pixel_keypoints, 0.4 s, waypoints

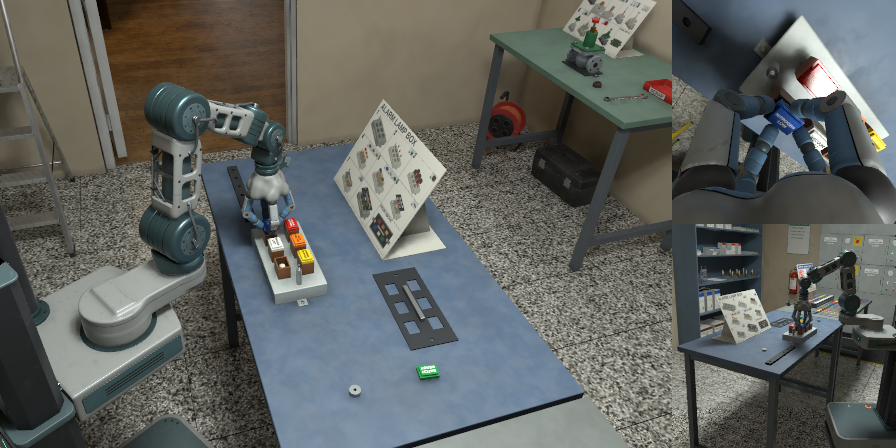R -175 -5 1567, -3 80 60, 32 58 -75, 39, tips 0 -29 158, 24 0 156, 0 30 158, -24 0 156. Base. Camera 1045, 3 -80 -60

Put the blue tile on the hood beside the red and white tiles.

R431440504431491500434505507t500506497i496500498m500490497r503500499 B500500500
